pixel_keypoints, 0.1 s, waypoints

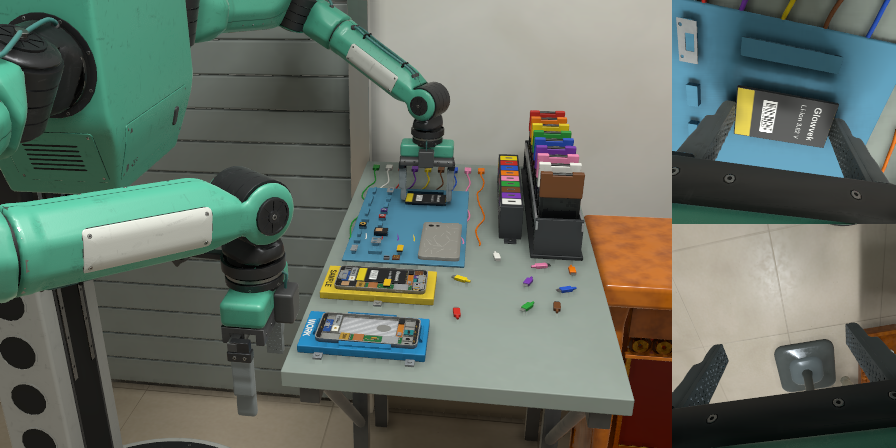R -85 170 883, 3 91 41, 18 -41 89, 110. L 197 -65 1679, 3 91 41, 99 5 -16, 88. Base. Camera 666, -3 -91 -41

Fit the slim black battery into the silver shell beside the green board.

R419582500410771500440673500 L590372499612452499565449498 B500500500
